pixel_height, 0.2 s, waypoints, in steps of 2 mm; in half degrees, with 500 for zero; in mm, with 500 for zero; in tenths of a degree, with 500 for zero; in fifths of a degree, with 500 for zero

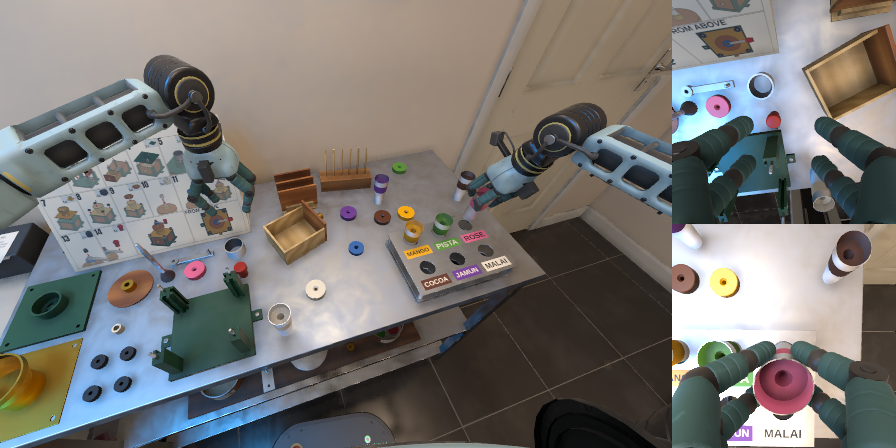R 334 433 438, -10 95 29, 95 0 32, 11, tips 19 -14 129, 19 13 129, -19 18 130, -19 -18 130. L -212 381 376, 0 100 0, 99 0 14, 48, tips 19 32 131, 19 -32 131, -19 -32 131, -19 32 131. Base. Head -8 50. Camera 1419, 0 77 64, 100 0 0

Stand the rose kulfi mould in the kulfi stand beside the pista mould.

R479199489493500497489t500502499i501496499m501484494r501516494 L229201519500500500501t500500500i500500500m500500500r500500500 B500500500
